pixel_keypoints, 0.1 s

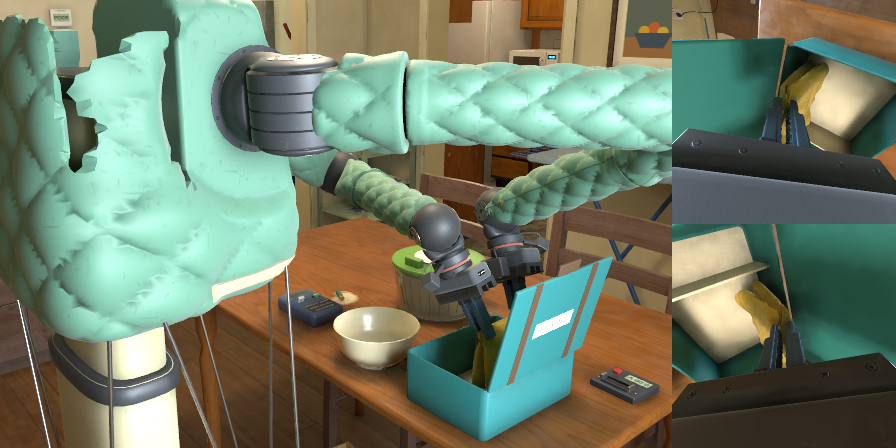R 346 174 1298, 16 97 -21, 57 -26 -78, 6. L 266 194 1238, 43 90 0, -52 25 82, 7. Base. Camera 720, -1 -96 -28

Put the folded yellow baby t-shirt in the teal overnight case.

R670550501679645499687641502 L619576501643667499652665503
